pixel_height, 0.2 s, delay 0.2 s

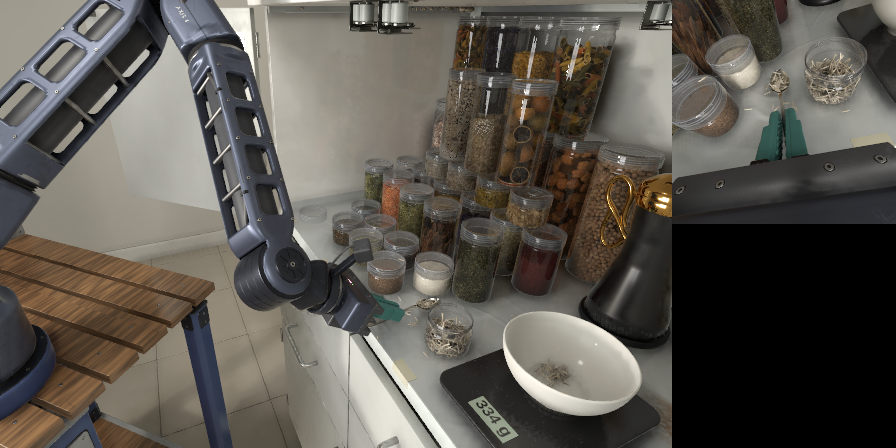R 90 424 513, 77 54 33, 39 0 -92, 6. Camera 453, 0 46 89, 100 0 0

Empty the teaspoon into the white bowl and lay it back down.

R403284095502499495494
